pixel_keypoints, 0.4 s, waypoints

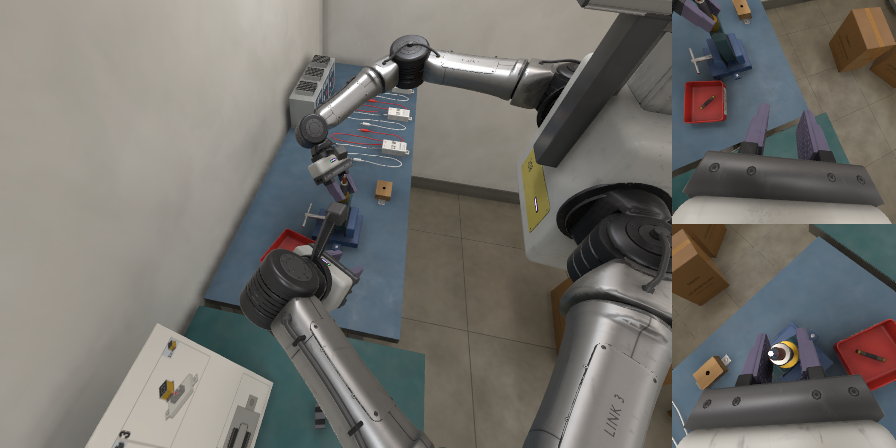R 22 -82 794, 49 85 20, -73 52 -45, 31. L 12 77 523, 47 -1 88, 75 53 -39, 36. Base. Camera 735, 3 -62 -78

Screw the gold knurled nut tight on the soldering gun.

R485390500516443504498461496 L467584500
